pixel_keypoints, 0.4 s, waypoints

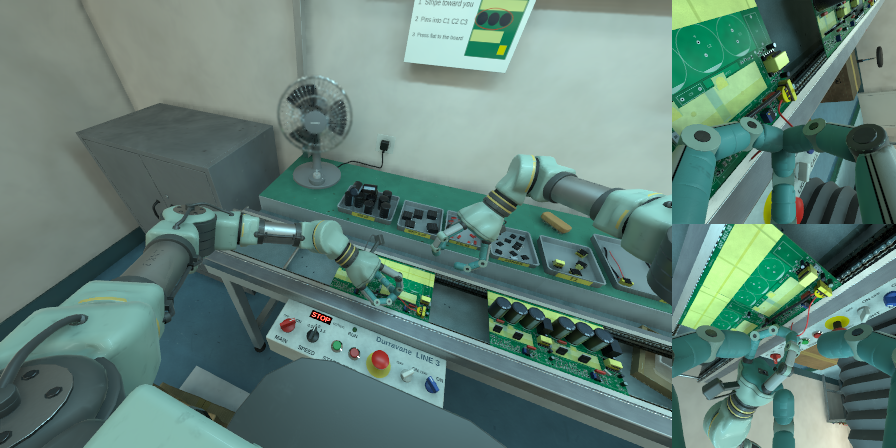R 260 77 610, -51 73 46, -13 46 -88, 55, tips 0 -36 137, 31 18 137, -31 17 136. L 153 178 638, 77 62 14, 56 -56 -61, 0, tips 0 6 134, 6 -4 134, -6 -4 134. Base. Head 22 42. Camera 679, 3 -73 -68

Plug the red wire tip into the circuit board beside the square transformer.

R645491500603532505611562494t500500500i500500500m500500500 L523562498562603498556607498t500490493i487508488m514509488 B500500500 E500500
